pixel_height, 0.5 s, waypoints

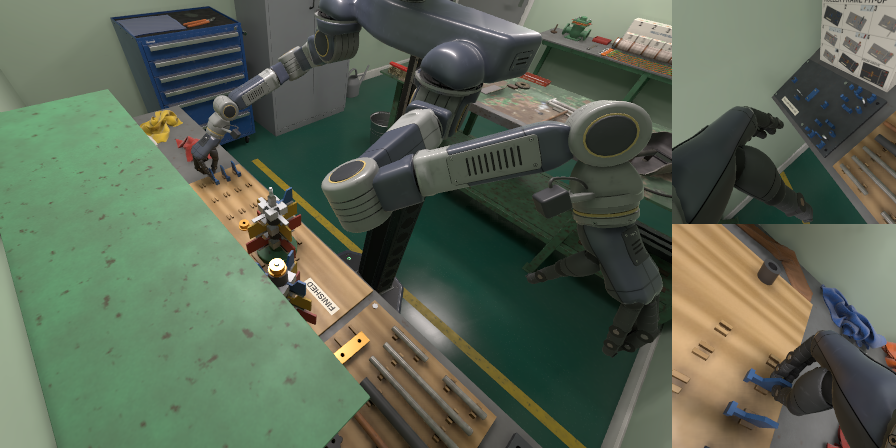R -409 737 907, 0 100 0, -74 0 -67, 0, tips 15 38 124, 24 53 126, 6 54 125, -10 40 60, -21 40 54. L 352 368 200, 0 100 0, -52 0 86, 96, tips 15 12 123, 21 -106 124, 4 -106 125, -13 -107 122, -28 -104 102. Base. Camera 791, 5 74 68, 100 -7 0

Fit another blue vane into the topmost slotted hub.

R215160137502453502499t502514495i497491496m500494497r500501497l500501498 L571308423 B500500500
